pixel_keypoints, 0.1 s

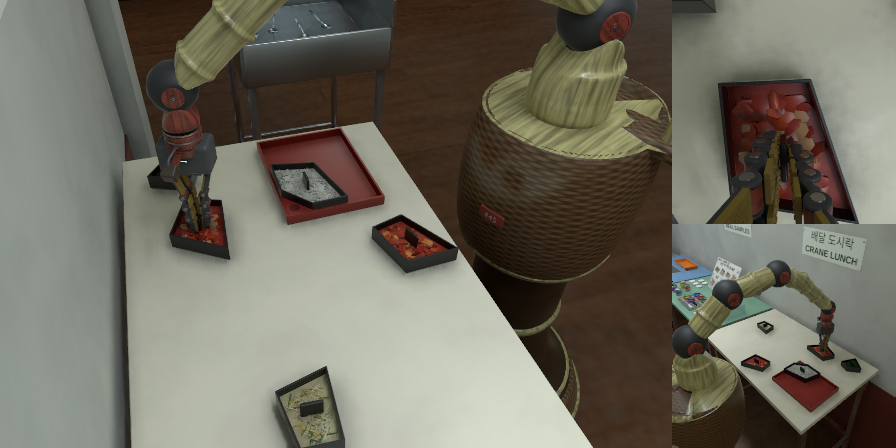R -262 -13 1058, -1 74 67, 100 5 -4, 6. Base. Camera 745, 0 -74 -67

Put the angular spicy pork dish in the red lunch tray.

R353411498359486498369487498
